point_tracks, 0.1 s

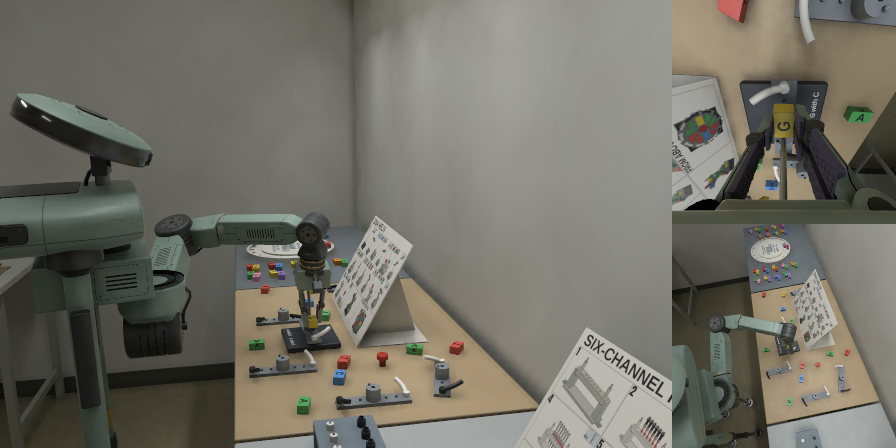R -62 237 1541, -3 91 40, -98 6 -20, 23. Base. Camera 1478, -2 -98 -20
0: (311.4, 274.1, 1.492)
1: (319.1, 314.3, 1.545)
2: (302.6, 315.9, 1.536)
base: (0.000, 0.000, 0.000)

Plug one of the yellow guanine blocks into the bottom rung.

0: (311.6, 279.3, 1.496)
1: (314.9, 319.9, 1.546)
2: (307.2, 320.6, 1.541)
